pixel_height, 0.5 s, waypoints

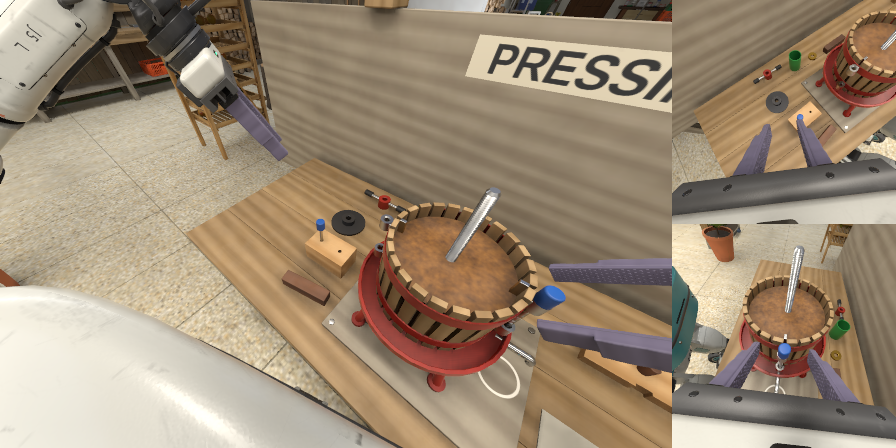R 273 263 119, -53 72 45, 64 0 77, 86. L -114 209 400, 46 87 19, 37 0 -93, 46. Base. Camera 530, 0 73 68, 100 0 0

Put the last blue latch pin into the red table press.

R607292293500500500500 L285174265499500500500 B500500500
